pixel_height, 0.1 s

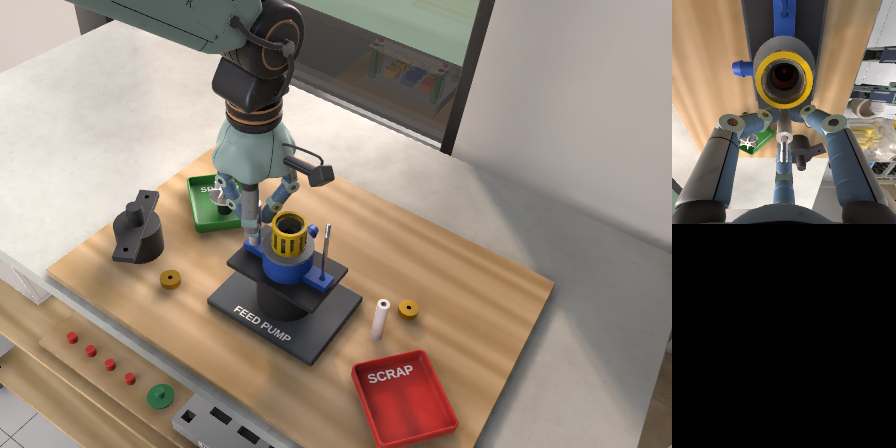R -52 542 542, 0 100 0, -88 0 -47, 13, tips 0 -14 147, 13 7 147, -13 8 147. Camera 689, 6 71 70, 100 -9 0

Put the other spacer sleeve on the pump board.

R254216147500500500487t500508496i489494494m510494494
